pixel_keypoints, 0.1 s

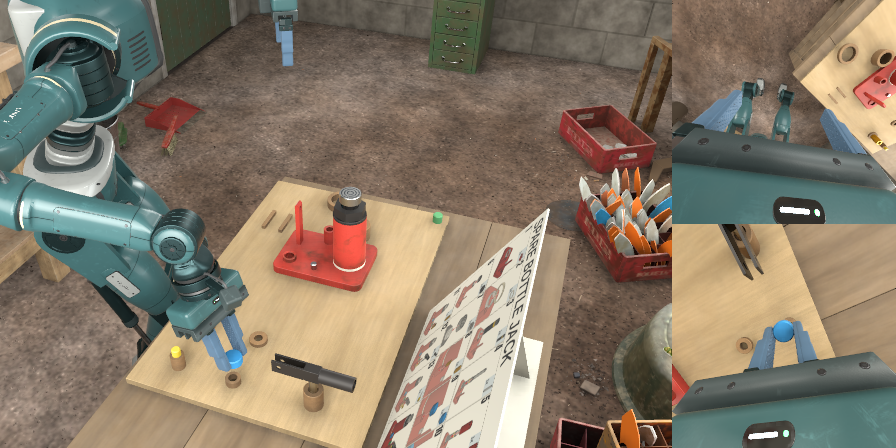R -157 195 996, 27 86 44, -55 51 -66, 26. L -104 -357 1348, 0 79 61, 17 60 -78, 110. Base. Camera 828, 0 -79 -61

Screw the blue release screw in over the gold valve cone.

R375554506409645499401657516 L445149500 B500500500
